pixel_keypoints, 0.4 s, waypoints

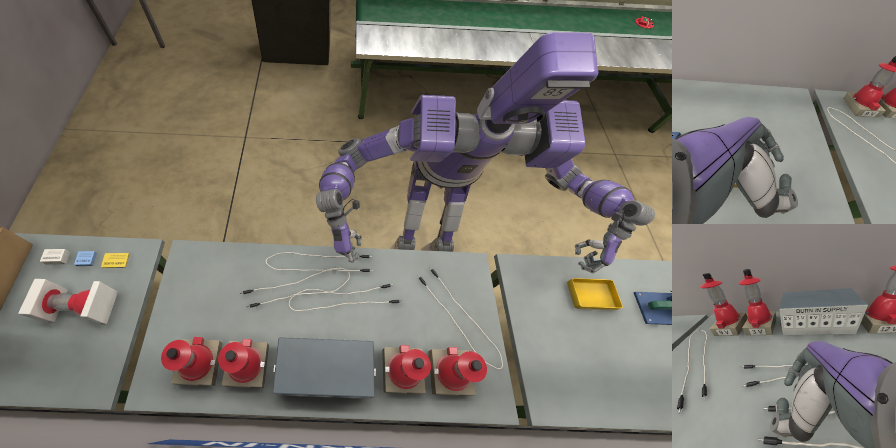R 81 91 1210, 57 35 74, -21 94 -28, 11, tips 17 28 106, 17 65 108, 6 43 74, -10 40 66. L 832 121 1192, -63 28 73, -17 -96 22, 11, tips 17 -28 106, 17 -65 108, 6 -43 75, -10 -40 66. Base. Camera 1254, 3 -48 -88

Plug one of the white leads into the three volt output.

R499521572516535566516542567t500500500i500499500m500500500r500500501 L779539500736542501740559499t500500500i500500499m500500500r500500500
